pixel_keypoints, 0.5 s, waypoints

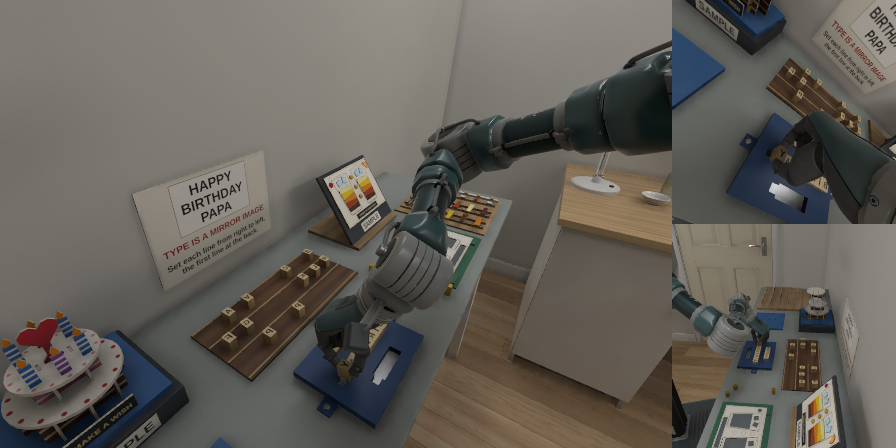R 14 219 506, 11 90 42, -83 -15 54, 9, tips 15 30 124, 15 63 125, 7 45 62, -10 43 56, -22 42 51. Base. Camera 1284, 1 -87 -49

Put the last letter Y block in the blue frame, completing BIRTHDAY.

R499625494516712516505704507t501509497i501491497m500500500r500500500l501499500 B500500500
